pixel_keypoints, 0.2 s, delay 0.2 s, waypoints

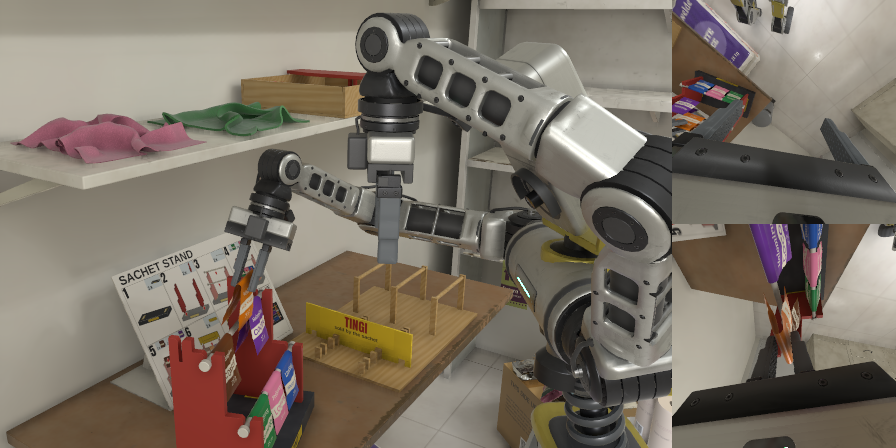R -157 101 1086, -29 96 -6, 95 28 -13, 20. L 56 11 720, -1 95 31, -4 31 -95, 110. Base. Camera 774, 1 -95 -31

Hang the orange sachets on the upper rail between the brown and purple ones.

R428494504399589504417598505 L552357500 B499500500
